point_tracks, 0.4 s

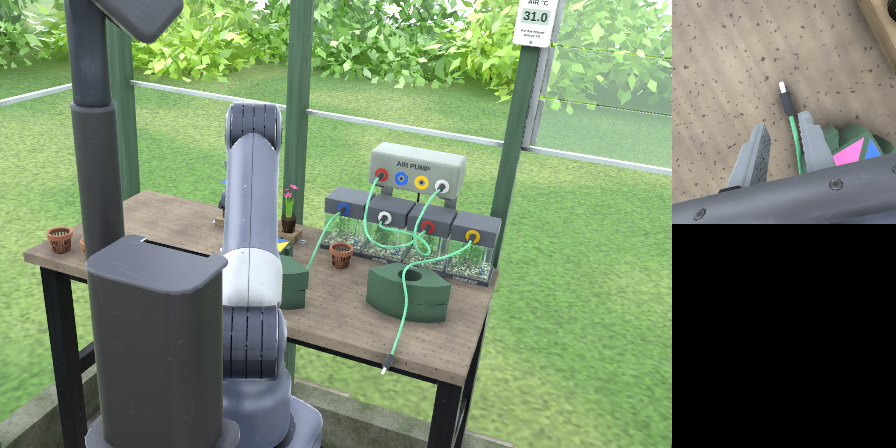R -252 13 1566, -31 78 55, 57 -31 76, 29. Base. Camera 746, 7 -91 -41
0: (244.3, 189.0, 1.501)
1: (225.9, 231.4, 1.548)
2: (239.7, 225.2, 1.585)
base: (0.000, 0.000, 0.000)

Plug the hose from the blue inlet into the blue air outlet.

0: (242.7, 199.9, 1.521)
1: (224.4, 241.5, 1.567)
2: (238.0, 235.2, 1.604)
